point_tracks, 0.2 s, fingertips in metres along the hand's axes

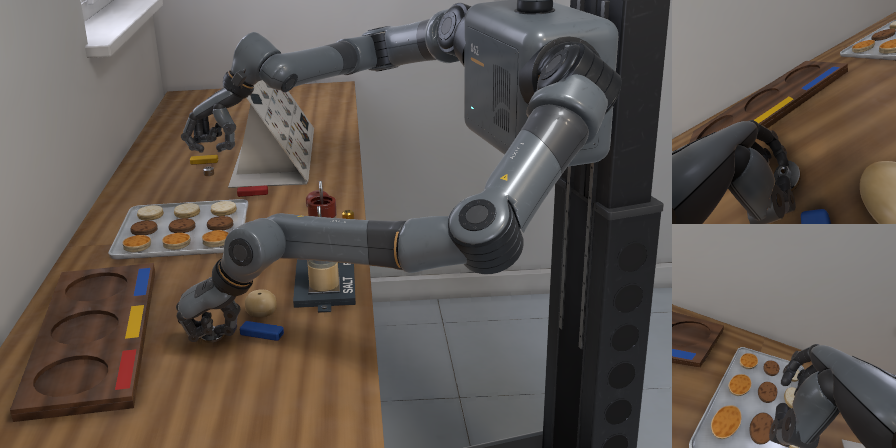R -257 -148 1799, 4 98 21, -96 -3 28, 12, tips 17 26 107, 26 67 109, 6 43 74, -13 40 66. L -210 187 1466, 10 81 58, 99 -6 -8, 3, tips 17 -32 107, 25 -58 109, 6 -44 66, -13 -41 58. Base. Camera 1610, -6 -91 -41
0: (206.5, 92.3, 1.774)
1: (217.6, 151.1, 1.794)
2: (203.2, 151.1, 1.803)
3 thumb: (0.017, 0.026, 0.107)
4 index: (0.026, 0.067, 0.109)
5 middle: (0.006, 0.043, 0.074)
6 ring: (-0.013, 0.040, 0.066)
10: (196.4, 279.1, 1.397)
11: (216.8, 334.0, 1.465)
12: (203.4, 334.7, 1.467)
13 thumb: (0.017, -0.032, 0.107)
14 index: (0.025, -0.058, 0.109)
15 middle: (0.006, -0.044, 0.066)
16 ring: (-0.013, -0.041, 0.058)
base: (0.000, 0.000, 0.000)

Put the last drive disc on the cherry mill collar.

4 index: (0.025, 0.067, 0.109)
5 middle: (0.006, 0.044, 0.074)
6 ring: (-0.013, 0.041, 0.066)
10: (196.7, 272.2, 1.394)
11: (216.3, 327.6, 1.463)
12: (204.6, 328.2, 1.465)
13 thumb: (0.018, -0.038, 0.105)
14 index: (0.024, -0.051, 0.105)
15 middle: (0.006, -0.044, 0.064)
16 ring: (-0.013, -0.041, 0.057)
